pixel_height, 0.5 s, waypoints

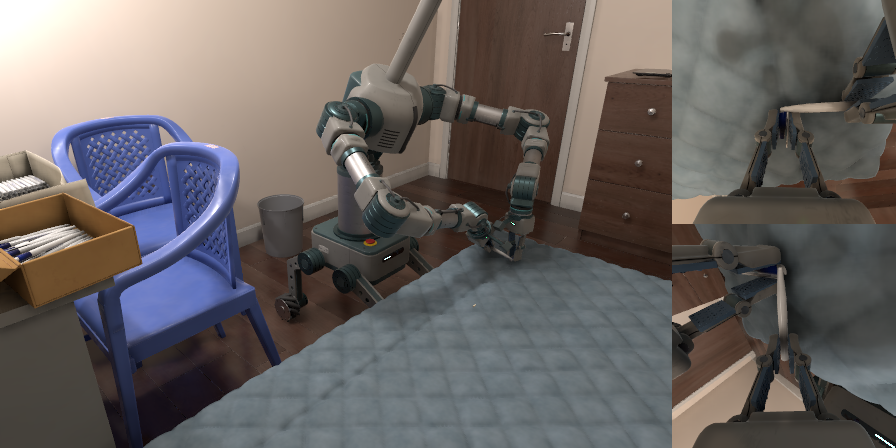R 472 665 1331, 45 70 56, -62 69 -37, 9. L 540 676 1285, 0 100 0, -49 0 87, 12. Base. Camera 691, -1 40 92, 100 2 0

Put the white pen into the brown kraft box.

R479234064500506500491 L517242054499513500488
